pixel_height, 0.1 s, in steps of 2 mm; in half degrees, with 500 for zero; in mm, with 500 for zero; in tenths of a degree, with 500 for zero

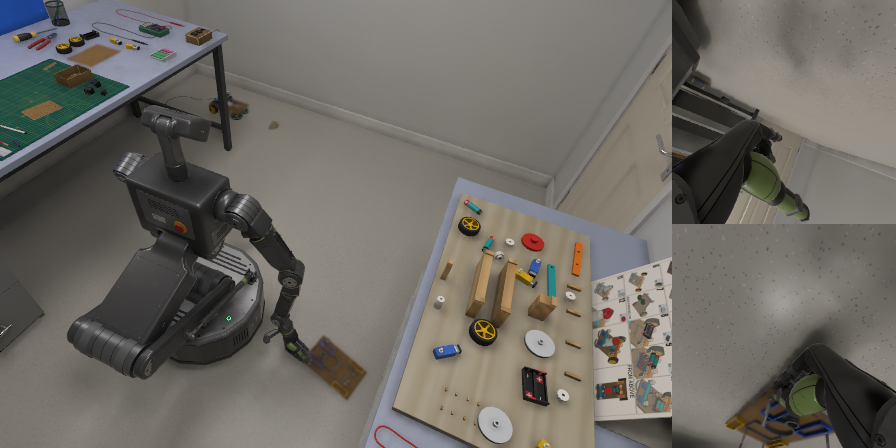R 29 1687 775, 75 33 -58, -26 94 21, 0, tips 15 37 124, 21 51 126, 3 52 126, -12 52 123, -27 49 109. L -316 1530 1476, 77 -10 64, -56 -59 58, 70, tips 15 12 123, 15 -101 125, 6 -44 74, -10 -41 66, -22 -39 59. Base. Camera 1727, 7 73 68, 99 -10 0

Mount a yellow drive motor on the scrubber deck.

R302358020501500500500t509550465i496462475m502490495r501489495l500501500 L244212099500500500499t500500500i500496498m500500500r500500500l500500500 B500489500
